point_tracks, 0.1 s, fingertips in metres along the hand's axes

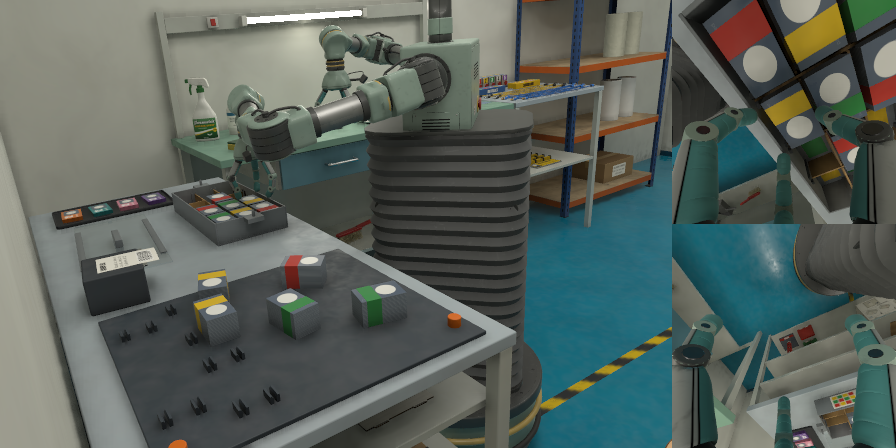R 9 -351 1786, 7 94 34, -40 34 -85, 142, tips 0 -82 147, 71 41 147, -71 41 147. L -221 -90 1488, 5 94 33, -84 22 -49, 72, tips 0 48 147, 37 -21 146, -36 -21 146. Base. Camera 478, -8 -94 -34
0: (335.2, 78.4, 1.745)
1: (347.2, 112.1, 1.855)
2: (327.8, 120.4, 1.716)
3 thumb: (0.000, -0.082, 0.147)
4 index: (0.071, 0.041, 0.147)
5 middle: (-0.071, 0.041, 0.147)
10: (249.6, 146.5, 1.449)
11: (238.5, 193.2, 1.465)
12: (269.4, 186.8, 1.511)
13 thumb: (0.000, 0.048, 0.147)
14 index: (0.037, -0.021, 0.146)
15 middle: (-0.036, -0.021, 0.146)
base: (0.000, 0.000, 0.000)

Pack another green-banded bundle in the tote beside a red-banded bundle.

0: (335.1, 78.5, 1.745)
1: (347.1, 112.1, 1.855)
2: (327.7, 120.4, 1.716)
10: (249.6, 146.6, 1.449)
11: (237.9, 193.4, 1.465)
12: (270.1, 186.8, 1.512)
13 thumb: (0.000, 0.046, 0.146)
14 index: (0.039, -0.023, 0.146)
15 middle: (-0.039, -0.023, 0.146)
